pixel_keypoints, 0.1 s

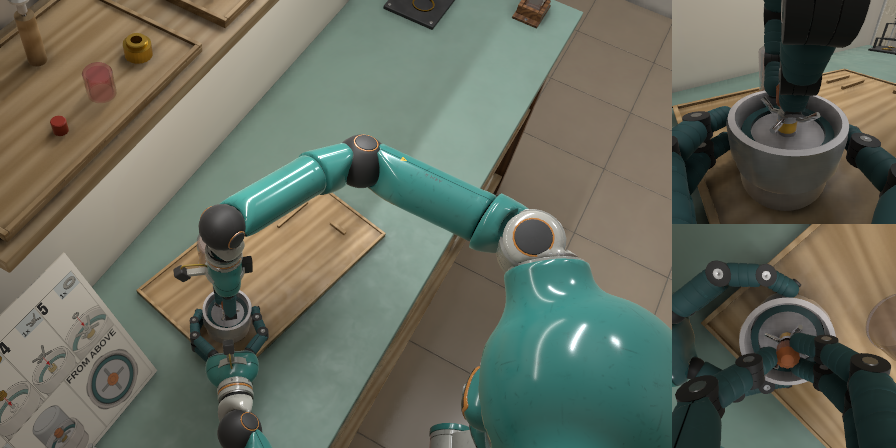R -195 142 1381, -8 58 81, -24 -80 55, 9, tips 0 -13 145, 12 13 146, -12 13 146. L -200 170 1411, -19 -71 68, 98 -10 17, 84, tips 0 53 145, 12 -48 147, -12 -48 147. Base. Camera 1321, 9 -57 -82

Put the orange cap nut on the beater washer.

R388563501388624502393610499t500517492i500487495m500487495 L397720500415633499366642501t500471497i500521498m500524498 B500500500
